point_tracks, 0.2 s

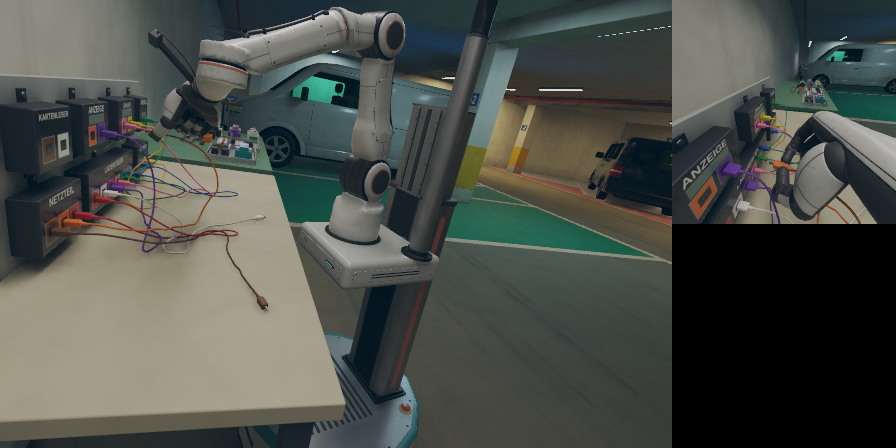R -416 -203 824, -72 63 27, -9 -48 88, 0, tips 25 52 154, 26 80 156, 9 64 89, -14 61 79, -31 60 72. Base. Camera 1210, 18 -93 -31
0: (187.7, 98.3, 0.792)
1: (154.7, 137.0, 0.815)
2: (157.7, 134.8, 0.833)
3: (0.025, 0.052, 0.154)
4: (0.026, 0.080, 0.156)
5: (0.009, 0.064, 0.089)
6: (-0.014, 0.061, 0.079)
7: (-0.031, 0.060, 0.072)
base: (0.000, 0.000, 0.000)

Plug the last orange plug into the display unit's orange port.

0: (168.5, 97.0, 0.745)
1: (134.4, 138.8, 0.768)
2: (137.5, 136.1, 0.785)
3: (0.028, 0.070, 0.146)
4: (0.030, 0.062, 0.146)
6: (-0.014, 0.060, 0.079)
